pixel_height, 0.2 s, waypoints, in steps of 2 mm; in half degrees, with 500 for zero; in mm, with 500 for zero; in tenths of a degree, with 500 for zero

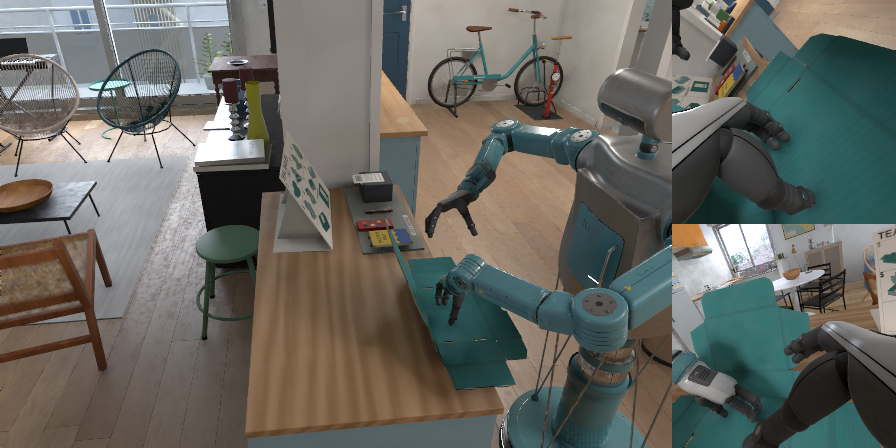R 308 715 1179, -3 54 -84, -100 -2 2, 96, tips 15 -12 123, 21 106 124, 4 106 125. L 277 860 1020, -8 100 0, 10 1 -100, 62, tips 15 -8 125, 21 -86 126, 4 -85 125. Base. Camera 1737, -1 50 86, 100 2 0

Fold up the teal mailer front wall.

R455237499487501499500t501500500i500499500m500500500 L446314432497499500501t501499500i498499500m500500500 B500500500
